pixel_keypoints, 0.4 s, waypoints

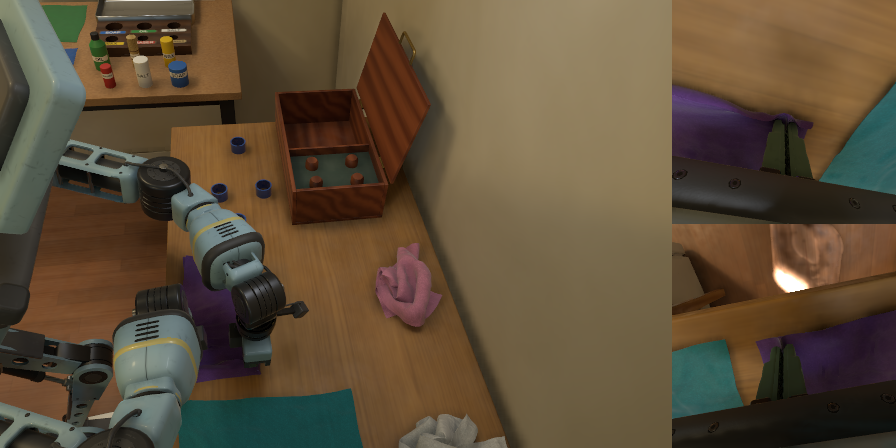R -274 271 1000, 2 66 75, -22 -73 64, 2. L -164 262 1020, -17 68 72, 21 74 -64, 2. Base. Camera 959, 7 -66 -74

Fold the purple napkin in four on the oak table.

R341661491356733477355684507 L420651502417710500415691504 B500500500
